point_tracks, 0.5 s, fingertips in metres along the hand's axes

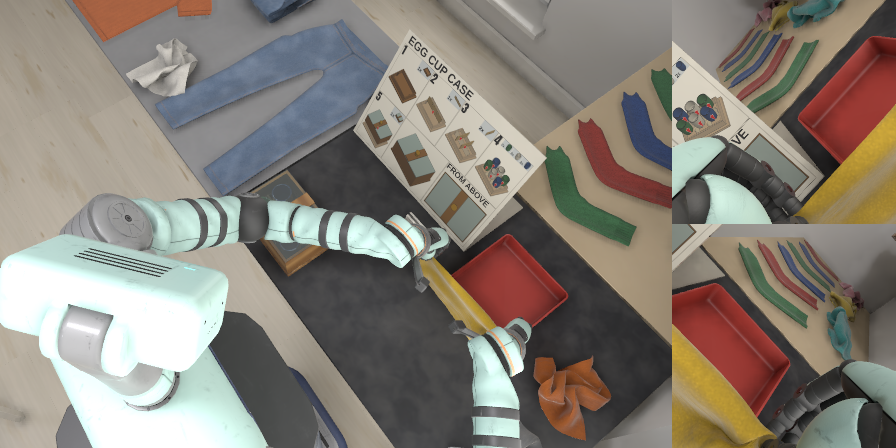R 321 223 1094, 0 43 90, 80 -54 26, 0, tips 14 38 102, 18 49 104, 4 48 104. L 192 64 1170, 0 44 90, -80 53 -26, 0, tips 14 -37 102, 17 -48 104, 4 -48 104. Base. Camera 1228, 0 -43 -90
0: (522.0, 322.6, 0.986)
1: (499.7, 343.1, 1.092)
2: (507.3, 336.9, 1.097)
3 thumb: (0.014, 0.038, 0.102)
4 index: (0.018, 0.049, 0.104)
5 middle: (0.004, 0.048, 0.104)
10: (438.8, 229.3, 1.062)
11: (425.4, 257.0, 1.168)
12: (432.9, 251.6, 1.173)
13 thumb: (0.014, -0.037, 0.102)
14 index: (0.017, -0.048, 0.104)
15 middle: (0.004, -0.048, 0.104)
base: (0.000, 0.000, 0.000)

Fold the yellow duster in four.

0: (518.7, 325.1, 1.000)
1: (497.5, 344.9, 1.106)
2: (505.0, 338.8, 1.111)
3 thumb: (0.014, 0.049, 0.097)
4 index: (0.017, 0.039, 0.100)
5 middle: (0.003, 0.045, 0.103)
10: (436.1, 233.7, 1.076)
11: (423.7, 260.2, 1.182)
12: (431.1, 254.8, 1.187)
13 thumb: (0.015, -0.047, 0.097)
14 index: (0.017, -0.040, 0.101)
15 middle: (0.003, -0.046, 0.103)
